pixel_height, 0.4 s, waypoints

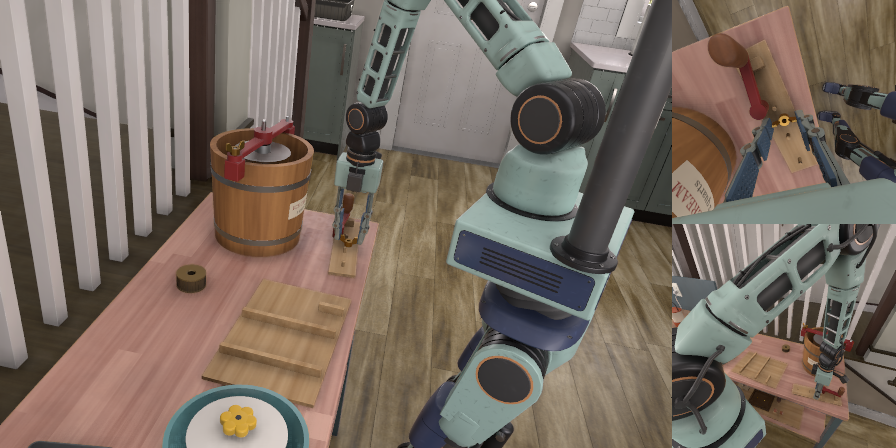R 107 641 1157, 0 100 1, 98 0 -22, 41. Base. Camera 685, 5 47 88, 99 -11 0

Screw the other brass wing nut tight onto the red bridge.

R352169195500468500488 B500500500
